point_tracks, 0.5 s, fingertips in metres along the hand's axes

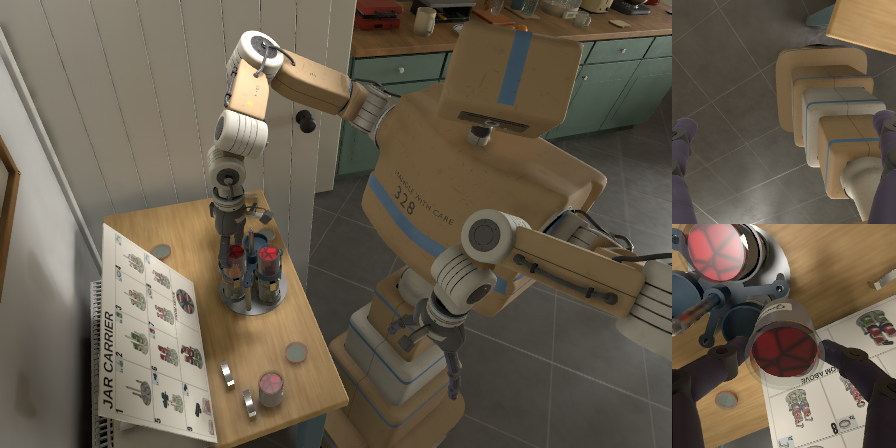R -226 62 949, -11 71 69, -16 67 -72, 46, tips 0 -31 146, 0 32 146. L 151 238 756, -10 71 70, -62 -60 52, 126, tips 0 75 146, 0 -74 147. Base. Camera 955, 10 -71 -70
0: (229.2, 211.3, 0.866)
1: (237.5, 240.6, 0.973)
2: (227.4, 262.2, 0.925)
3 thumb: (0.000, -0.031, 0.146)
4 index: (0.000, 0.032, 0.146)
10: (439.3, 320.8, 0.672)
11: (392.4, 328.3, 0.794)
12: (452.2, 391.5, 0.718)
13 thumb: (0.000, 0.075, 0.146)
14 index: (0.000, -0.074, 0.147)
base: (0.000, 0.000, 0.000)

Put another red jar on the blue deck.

0: (224.2, 201.2, 0.913)
1: (232.1, 232.3, 1.015)
2: (224.3, 247.9, 0.978)
3 thumb: (0.000, -0.014, 0.141)
4 index: (0.000, 0.006, 0.138)
10: (438.7, 320.5, 0.672)
11: (391.9, 328.1, 0.794)
12: (451.7, 391.2, 0.718)
